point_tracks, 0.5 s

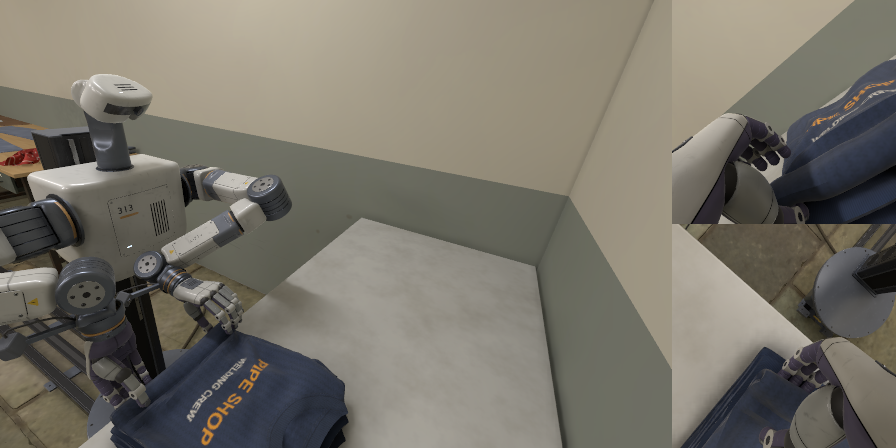R -342 304 517, 59 80 5, -69 47 55, 50, tips 15 14 124, 21 79 126, 4 79 125, -13 80 122, -28 82 109. L -257 236 677, 52 85 11, -75 39 53, 50, tips 15 -14 124, 21 -79 125, 4 -80 125, -13 -80 122, -27 -82 109. Base. Camera 615, 8 -90 -42
0: (89.9, 345.9, 0.511)
1: (141.1, 398.0, 0.498)
2: (127.9, 404.2, 0.536)
3: (0.015, 0.014, 0.124)
4: (0.021, 0.079, 0.126)
5: (0.004, 0.079, 0.125)
6: (-0.013, 0.080, 0.122)
7: (-0.028, 0.082, 0.109)
10: (189.4, 284.3, 0.664)
11: (211.7, 331.8, 0.696)
12: (228.9, 325.3, 0.658)
13: (0.015, -0.014, 0.124)
14: (0.021, -0.079, 0.125)
15: (0.004, -0.080, 0.125)
16: (-0.013, -0.080, 0.122)
17: (-0.027, -0.082, 0.109)
base: (0.000, 0.000, 0.000)

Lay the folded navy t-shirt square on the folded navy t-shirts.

0: (89.8, 346.2, 0.511)
1: (141.0, 398.3, 0.497)
2: (127.7, 404.4, 0.536)
3: (0.015, 0.015, 0.124)
5: (0.004, 0.080, 0.126)
6: (-0.013, 0.079, 0.122)
7: (-0.028, 0.081, 0.109)
10: (189.3, 284.4, 0.664)
11: (211.5, 331.9, 0.696)
12: (228.9, 325.4, 0.658)
13: (0.014, -0.014, 0.124)
15: (0.004, -0.079, 0.125)
base: (-0.021, 0.000, 0.000)
